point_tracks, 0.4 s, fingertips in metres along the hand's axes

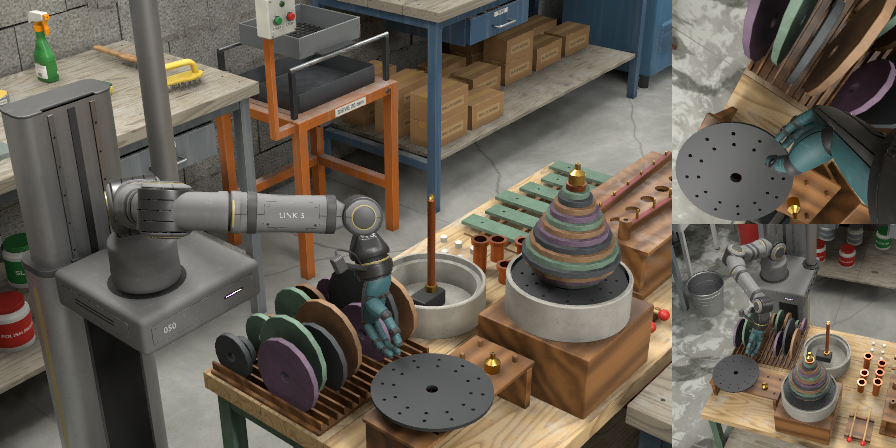R 93 196 1645, 47 77 -42, -24 57 79, 22, tips 13 22 105, 18 56 105, 3 57 105. Base. Camera 1089, -4 -88 -47
0: (356.9, 285.0, 1.695)
1: (396.6, 338.4, 1.628)
2: (389.3, 350.9, 1.661)
3 thumb: (0.013, 0.022, 0.105)
4 index: (0.018, 0.056, 0.105)
5 middle: (0.003, 0.057, 0.105)
base: (0.000, 0.000, 0.000)

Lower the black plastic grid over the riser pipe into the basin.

0: (357.5, 289.0, 1.700)
1: (397.1, 342.5, 1.633)
2: (389.8, 354.8, 1.666)
5 middle: (0.003, 0.056, 0.105)
